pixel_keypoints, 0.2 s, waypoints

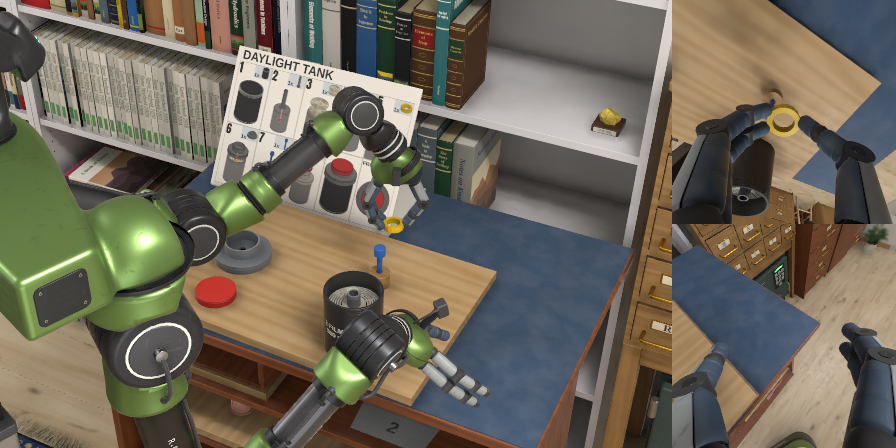R 190 217 1683, 73 40 56, 29 56 -77, 124, tips 0 -71 145, 12 70 146, -12 70 147. L 104 -9 1960, -1 80 60, 100 5 -5, 29, tips 0 24 145, 12 -21 147, -12 -23 146. Camera 1313, -1 -81 -59

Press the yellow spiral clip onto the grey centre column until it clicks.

R567668500605663499637752501t500500500i500500500m500500500 L547433471554518471535514472t500489497i500510497m500508498
